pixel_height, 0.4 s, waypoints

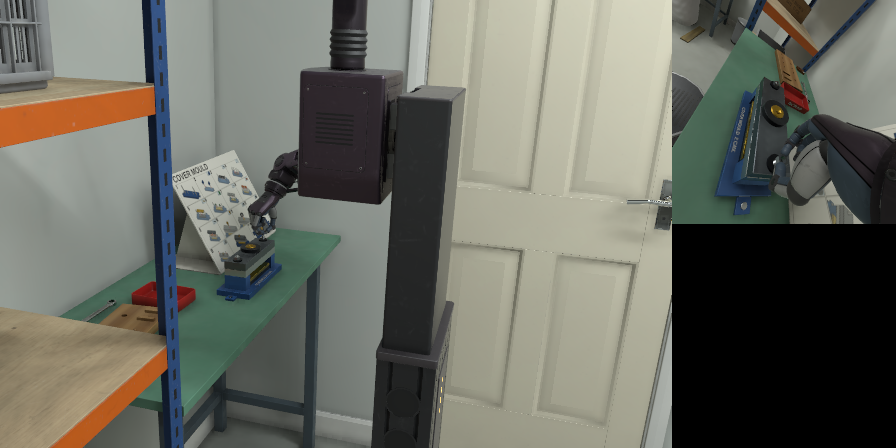R -181 556 1680, 0 100 0, -69 0 -73, 3, tips 15 26 90, 16 48 92, 6 36 57, -9 34 50, -18 34 46. Base. Camera 663, 1 30 96, 100 -4 0

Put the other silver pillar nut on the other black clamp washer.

R261234106493500497497t500503499i500497499m500500500r500500500l501500501 B500500500
